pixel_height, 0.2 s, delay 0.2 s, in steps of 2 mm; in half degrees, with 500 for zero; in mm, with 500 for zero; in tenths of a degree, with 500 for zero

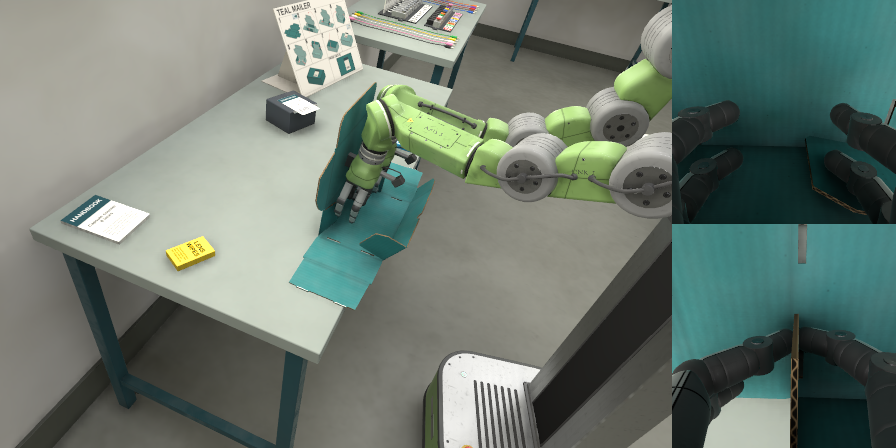R 191 688 991, -4 99 10, -38 7 -92, 0, tips 19 1 140, 18 15 144, -18 76 145, -18 -38 146. L 128 662 846, -13 99 5, -38 0 -92, 59, tips 18 38 147, 18 -37 147, -18 -37 147, -18 38 147. Base. Camera 1506, 9 65 76, 99 -13 0

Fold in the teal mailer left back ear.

R371188399505500495500t500510494i500485495m500489505r500499500 L360206453508497492501t500500500i500500500m500499500r500499500 B500500500
